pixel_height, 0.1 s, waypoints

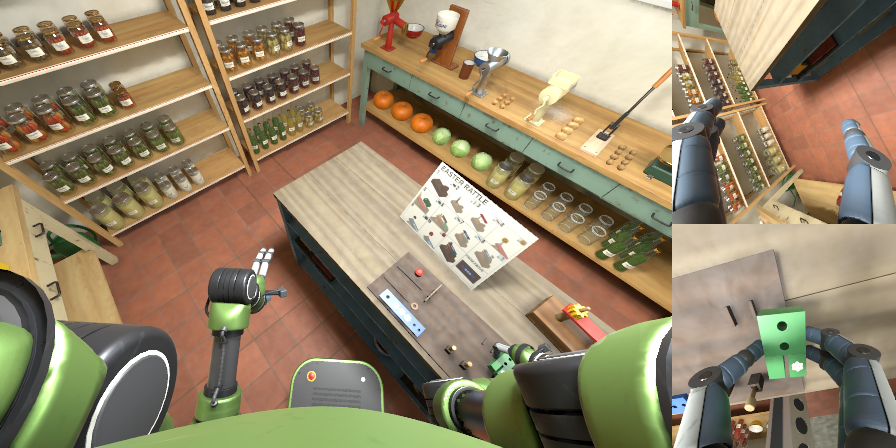R 531 923 67, 0 100 -1, 53 -1 -85, 38, tips 0 -27 145, 12 28 147, -12 28 146. L -202 717 281, 4 72 69, -4 70 -72, 126, tips 0 75 145, 12 -74 147, -12 -74 147. Base. Camera 988, 0 84 54, 100 0 0

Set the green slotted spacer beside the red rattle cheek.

R532359098500541500485t500516495i500485496m500486496 L266275271500500500500i500500500m500500500 B500499500
